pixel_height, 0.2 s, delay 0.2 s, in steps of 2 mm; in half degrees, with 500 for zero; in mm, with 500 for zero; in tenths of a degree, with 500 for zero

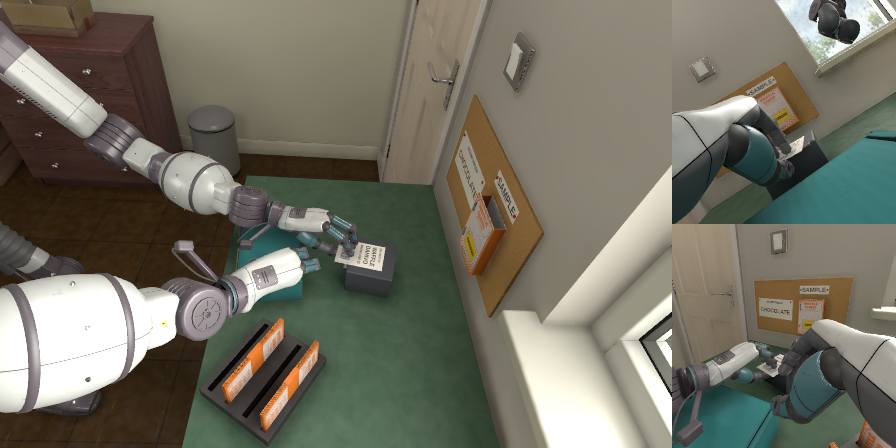R -57 659 516, 11 77 63, 92 -31 22, 35, tips 21 30 153, 29 86 154, 6 86 155. L 66 755 647, 71 69 -15, -68 72 13, 13, tips 21 -47 154, 30 -80 155, 6 -82 154. Base. Camera 1570, 5 71 70, 100 -7 0

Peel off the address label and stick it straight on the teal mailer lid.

R285266455500500500501t500500500 L342250408500500500487t501489496i500510498m500504499 B500500500
